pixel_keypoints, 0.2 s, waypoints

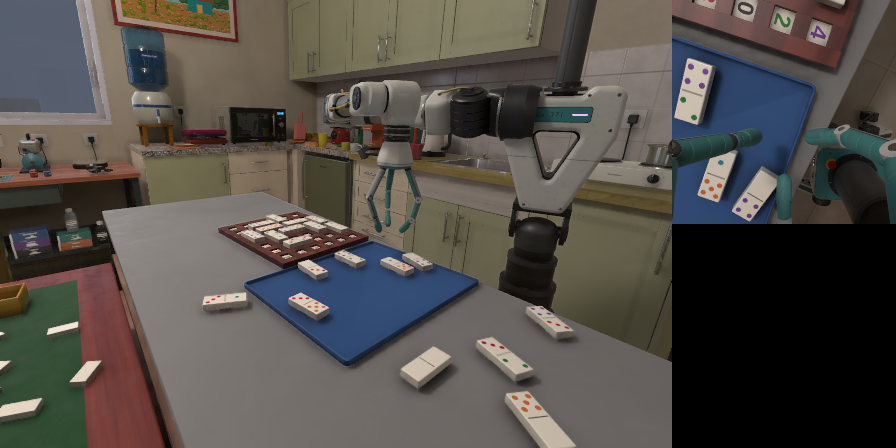R 132 5 835, -2 95 31, 86 -14 49, 47, tips 0 -31 199, 25 15 199, -26 15 199. Base. Camera 330, 2 -95 -30

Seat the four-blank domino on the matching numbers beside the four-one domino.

R580443440563523440587517443t500500500i500500500m501500499
